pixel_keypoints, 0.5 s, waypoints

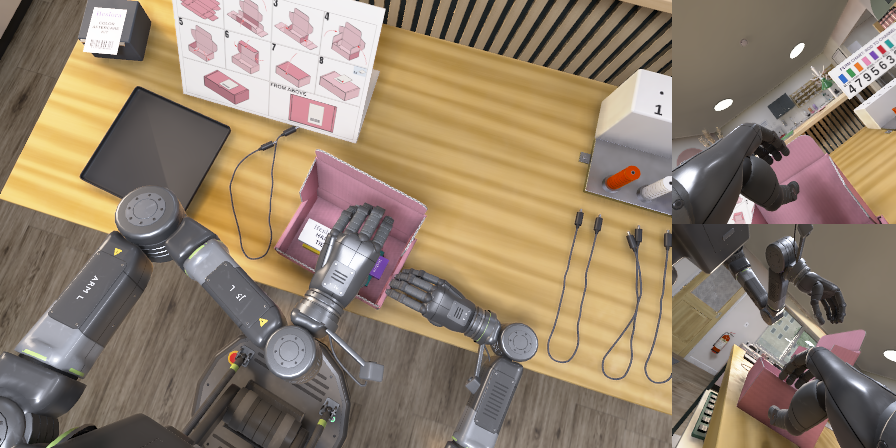R 125 141 892, -70 -22 68, -55 -44 -71, 40, tips 15 19 124, 21 74 125, 4 75 125, -12 75 122, -27 77 109. L 62 16 706, 36 -45 82, -34 76 56, 39, tips 15 -20 124, 21 -74 126, 4 -74 125, -13 -75 122, -28 -76 109. Base. Camera 1823, -1 -23 -97

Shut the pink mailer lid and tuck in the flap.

R614638506567612501556601514t500500500i501500500m501487497r500500500l500500500 L541495478565440461580396436t500500500i500500500m500500500r500500500l500500500 B500500500
